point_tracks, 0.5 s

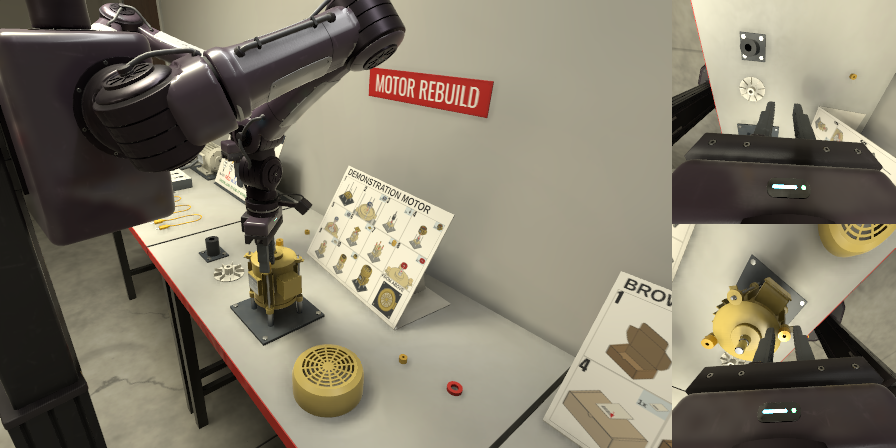R -149 84 875, -2 90 44, -16 43 -89, 26. L -256 -121 1152, -2 90 43, 78 -26 57, 26. Base. Camera 635, 2 -90 -43
0: (262.7, 211.3, 0.823)
1: (269.3, 256.6, 0.896)
2: (262.8, 267.4, 0.855)
10: (241.6, 138.8, 1.100)
11: (252.2, 179.0, 1.165)
12: (237.7, 182.1, 1.139)
base: (0.000, 0.000, 0.000)

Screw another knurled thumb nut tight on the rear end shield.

0: (262.7, 210.9, 0.823)
1: (260.7, 257.2, 0.891)
2: (271.6, 266.0, 0.859)
10: (241.6, 138.6, 1.100)
11: (252.2, 178.8, 1.165)
12: (237.7, 182.0, 1.139)
